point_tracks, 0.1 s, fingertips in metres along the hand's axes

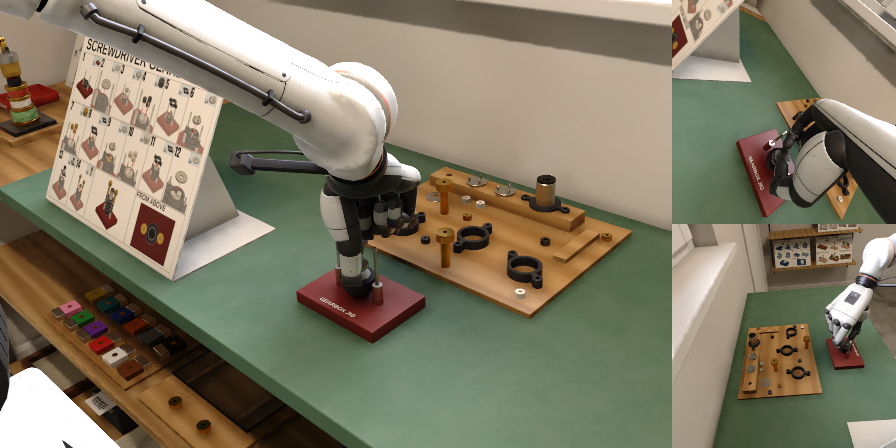R 28 55 944, 8 87 49, 15 -50 85, 13, tips 24 42 154, 25 88 157, 9 64 89, -14 61 80, -31 59 73. Base. Camera 566, -8 -87 -49
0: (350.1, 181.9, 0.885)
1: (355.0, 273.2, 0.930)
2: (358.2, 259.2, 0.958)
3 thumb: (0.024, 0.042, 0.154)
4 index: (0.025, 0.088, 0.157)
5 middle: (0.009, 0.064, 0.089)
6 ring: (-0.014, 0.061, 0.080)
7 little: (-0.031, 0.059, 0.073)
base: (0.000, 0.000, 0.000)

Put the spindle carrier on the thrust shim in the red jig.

0: (350.6, 185.5, 0.888)
1: (356.1, 273.6, 0.938)
2: (358.1, 264.9, 0.955)
3 thumb: (0.024, 0.047, 0.153)
4 index: (0.026, 0.084, 0.155)
6 ring: (-0.014, 0.062, 0.079)
7 little: (-0.030, 0.059, 0.073)
